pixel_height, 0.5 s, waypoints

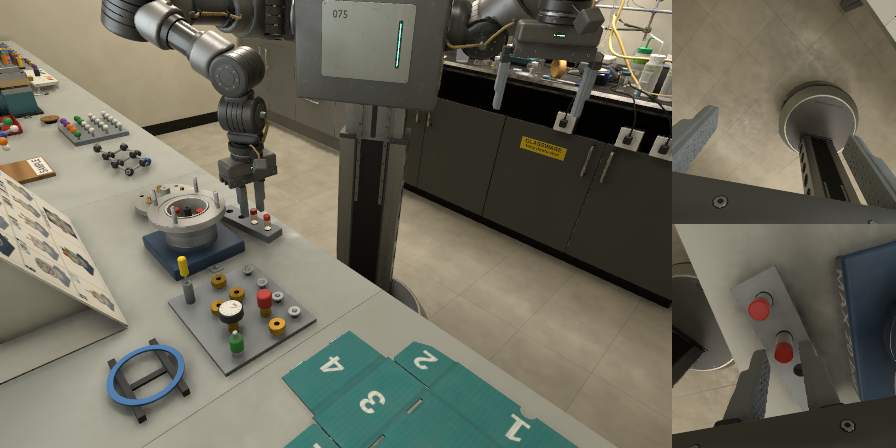R -170 464 792, 1 100 0, -76 1 -65, 27. L 330 193 681, 0 100 0, -97 0 26, 110. Base. Camera 517, 1 53 85, 100 -3 0

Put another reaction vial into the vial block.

R251208051500500500485 L536103323 B500500500
